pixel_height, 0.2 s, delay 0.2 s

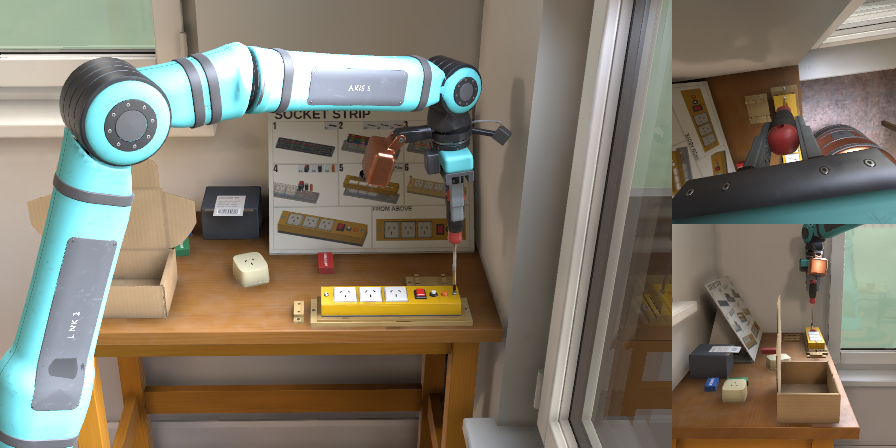R 205 702 1382, 10 99 0, 12 -1 -99, 31. Base. Camera 918, 0 47 88, 100 0 0

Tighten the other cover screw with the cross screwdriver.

R453211209504567500491 B500500500
